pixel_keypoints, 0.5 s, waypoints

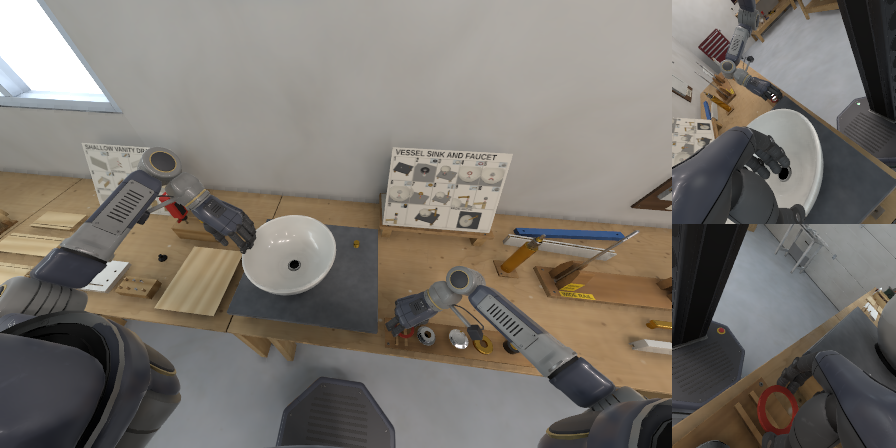R 205 306 665, 0 65 76, -97 20 -17, 52, tips 15 14 124, 24 80 125, 6 81 125, -11 43 56, -22 42 51. L -269 56 593, 0 65 76, -94 -26 22, 45, tips 15 -17 124, 21 -76 125, 4 -77 125, -13 -77 122, -27 -79 109. Base. Camera 1539, 0 -65 -76

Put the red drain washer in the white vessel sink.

R599576223594614253570612276t501511499i499495500m500494499r500500500l500500500 L380484500387524501409536499t500500500i500499500m500500500r500500499l500500499 B500500500
